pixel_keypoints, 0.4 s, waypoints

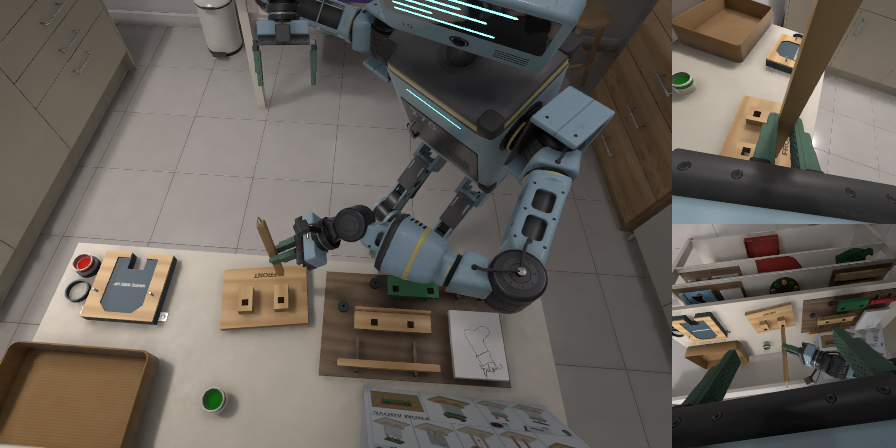R -113 -333 876, 1 90 43, 100 -4 5, 110. L -136 70 854, -84 35 42, -9 -85 52, 15. Base. Camera 973, 1 -51 -86

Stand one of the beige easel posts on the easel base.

R447197501422285501478283501 L465535521422552513421568517
